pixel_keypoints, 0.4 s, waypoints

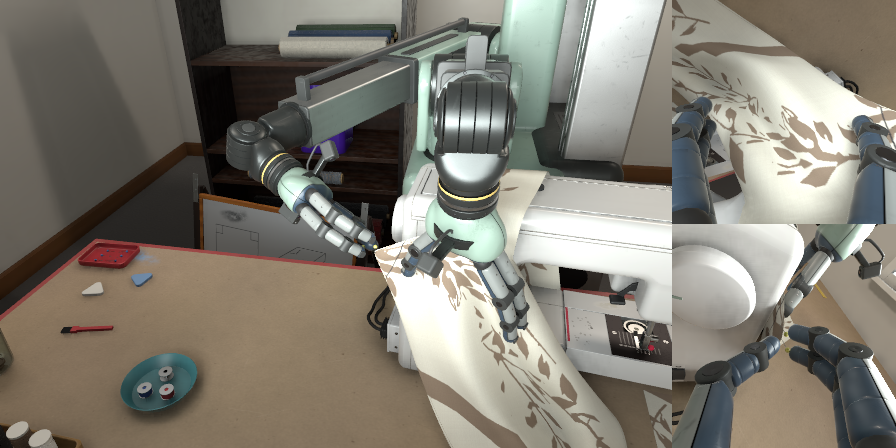R 37 23 663, 71 59 -39, -45 -4 -89, 7, tips 0 -12 146, 12 12 147, -12 12 147. L 150 86 600, 11 74 67, -74 -39 55, 126, tips 0 75 145, 12 -74 147, -12 -74 147. Camera 573, -4 -87 -50

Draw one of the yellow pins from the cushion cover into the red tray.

R465449493528525488522525498t500507500i500492500m500492500 L627495501572564501677648500t500501499
